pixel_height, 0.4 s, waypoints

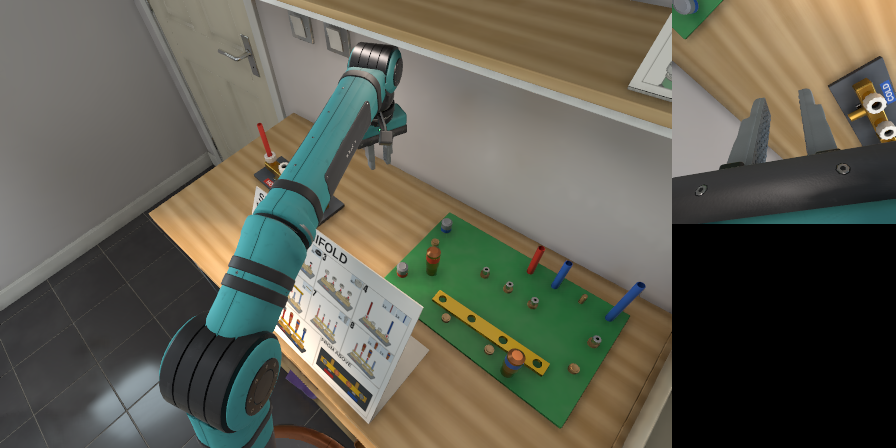R 20 614 660, 0 100 1, -93 0 -36, 27. Base. Camera 833, -10 78 62, 99 13 0

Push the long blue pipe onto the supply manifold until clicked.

R448187212500500499500 B500500500
